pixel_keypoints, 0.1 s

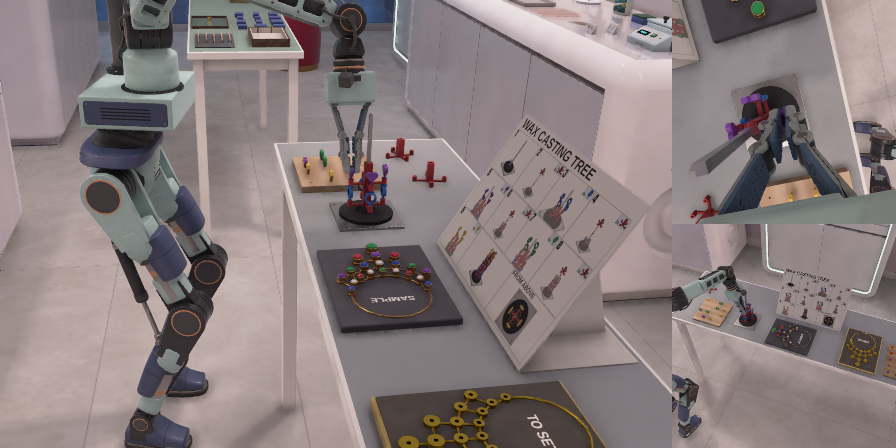R 31 -123 1504, 3 99 17, -99 6 -16, 6. Base. Camera 658, 3 -90 -43

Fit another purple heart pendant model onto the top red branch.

R513320500524408501504409499 B500500500
